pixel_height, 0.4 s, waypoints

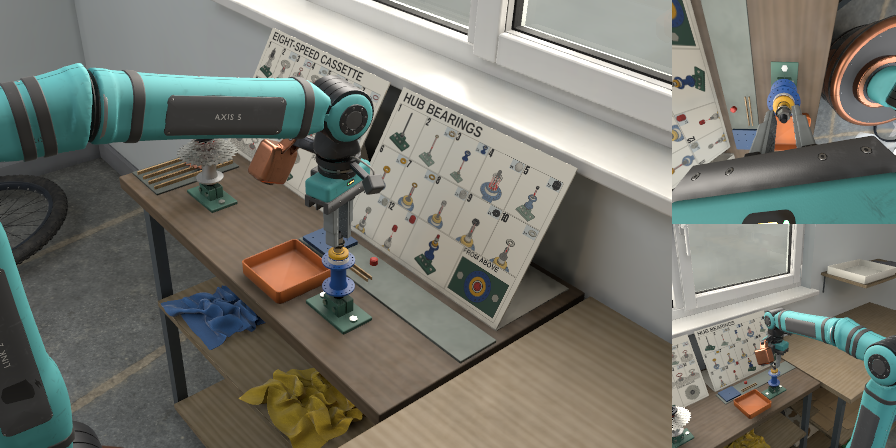R 2 709 1074, 0 100 0, -62 0 -79, 23. Camera 873, 0 54 84, 100 0 0

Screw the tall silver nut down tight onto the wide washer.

R337233163500456500500
